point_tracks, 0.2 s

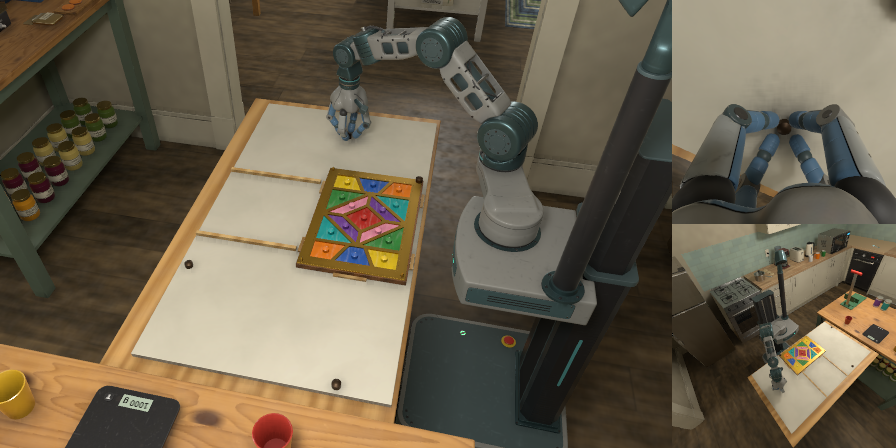R 38 -279 1739, 0 72 70, -93 -25 26, 27, tips 0 -22 157, 22 0 157, 0 24 157, -22 0 157. Base. Camera 1894, 0 -72 -70
0: (348.1, 95.9, 1.656)
1: (354.9, 132.2, 1.733)
2: (340.3, 128.9, 1.745)
3: (0.000, -0.022, 0.157)
4: (0.022, 0.000, 0.157)
5: (0.000, 0.024, 0.157)
6: (-0.022, 0.000, 0.157)
base: (0.000, 0.000, 0.000)

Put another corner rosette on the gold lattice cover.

0: (348.2, 97.3, 1.659)
1: (353.7, 133.2, 1.737)
2: (341.4, 130.4, 1.748)
3: (0.000, -0.020, 0.156)
4: (0.018, 0.000, 0.155)
5: (0.000, 0.021, 0.155)
6: (-0.018, 0.000, 0.155)
